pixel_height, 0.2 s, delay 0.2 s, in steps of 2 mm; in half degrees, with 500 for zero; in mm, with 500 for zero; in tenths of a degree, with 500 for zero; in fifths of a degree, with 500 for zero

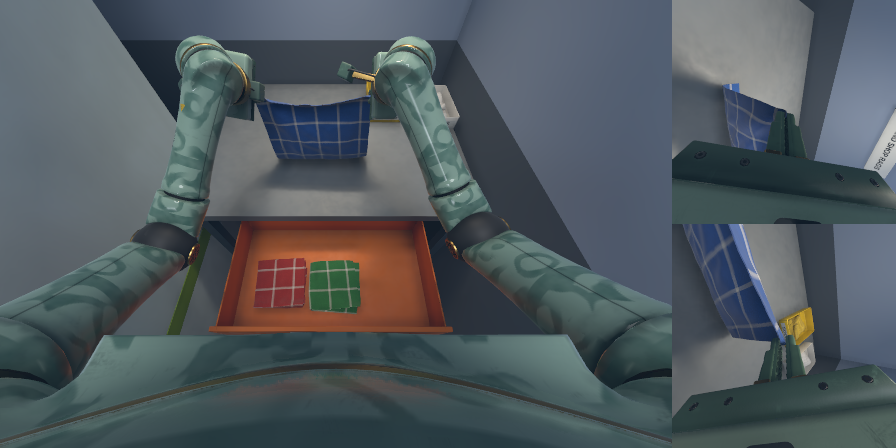R 90 315 536, -8 62 78, 0 -78 62, 7. L -194 314 535, 0 62 78, 17 -77 61, 2. Base. Head 0 60. Camera 1357, 0 87 50, 100 0 0

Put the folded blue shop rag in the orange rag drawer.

R372106515498500500499 L255106515498500500503 B500500500 E499500
